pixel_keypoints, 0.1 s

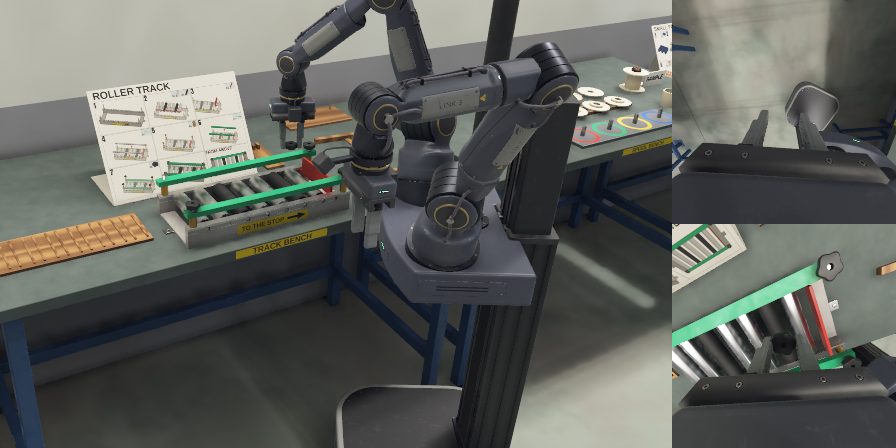R -118 -212 2023, -6 87 49, 97 -7 24, 32. L 47 15 1299, -6 87 50, -38 -48 79, 43. Base. Camera 981, 6 -87 -49

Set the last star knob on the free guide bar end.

R456314500447379501463378500 L533415501519497500534524500 B526538429
